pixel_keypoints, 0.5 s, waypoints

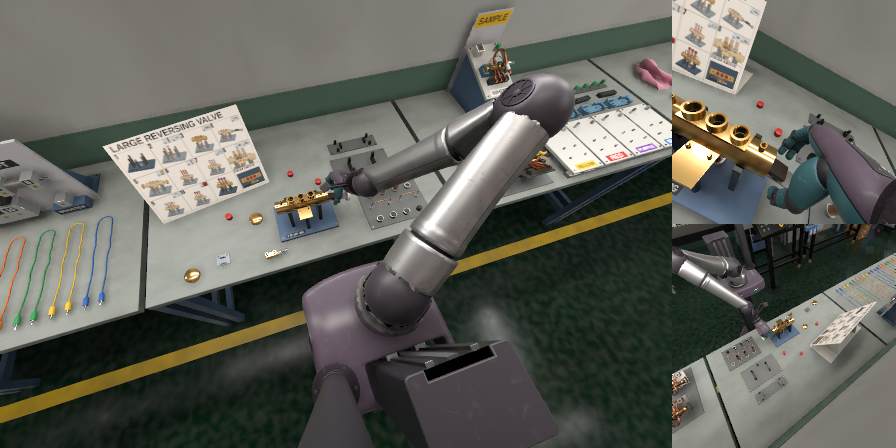R -11 -103 863, -22 48 85, -30 -86 42, 47, tips 15 16 125, 24 78 125, 6 78 126, -10 40 66, -22 39 59. Base. Camera 823, 0 -46 -89

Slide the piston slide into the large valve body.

R530410515515459490509433502t500499500i500502500m500502499r500500500l500500500 B500500500
